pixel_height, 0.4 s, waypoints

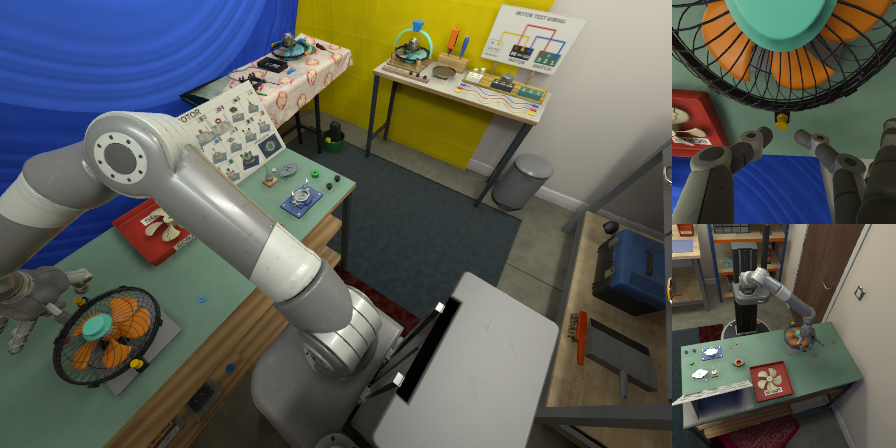R -681 642 237, -32 92 23, -59 0 -81, 28, tips 0 -27 176, 30 124 157, 0 24 178, -30 125 157. Base. Camera 778, 0 81 59, 100 0 0

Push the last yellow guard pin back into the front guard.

R063294149500500500499t500501500i500500501m500500500r500500500 B500500500
